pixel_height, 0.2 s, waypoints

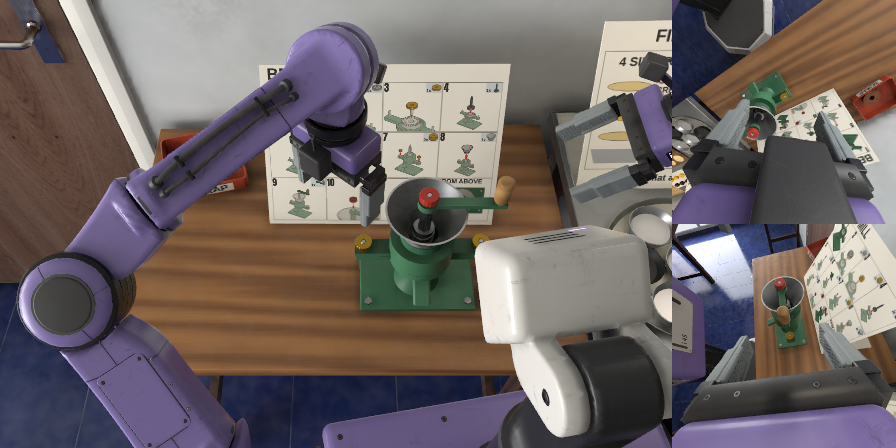R 299 643 505, -77 64 1, 2 0 100, 94. L -15 627 450, 0 100 0, -75 0 66, 94. Base. Camera 979, -2 84 54, 100 3 0

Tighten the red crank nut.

done
